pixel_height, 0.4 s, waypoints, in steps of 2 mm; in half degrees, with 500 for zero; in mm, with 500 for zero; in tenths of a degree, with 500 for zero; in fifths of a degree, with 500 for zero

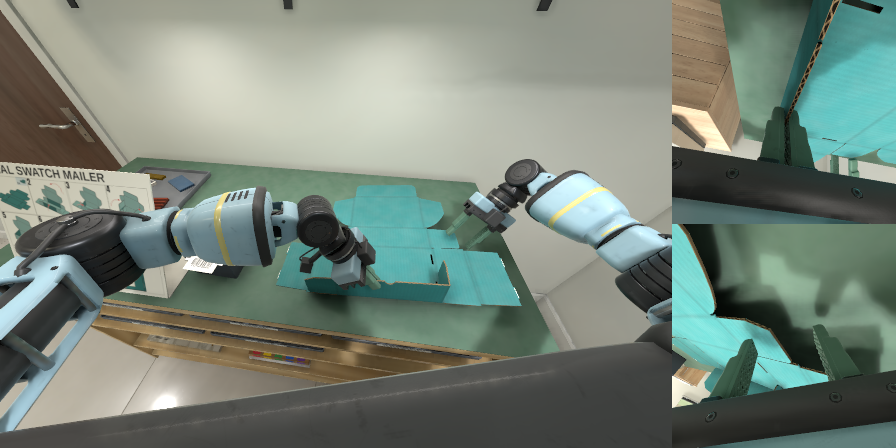R 353 483 416, -52 83 -20, 83 44 -33, 60. L 84 440 251, 56 82 -9, 14 1 99, 3. Base. Head -7 46. Camera 1410, 0 72 70, 100 0 0

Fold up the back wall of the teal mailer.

R442235462501491501500 L374282484500500500497 B500500500
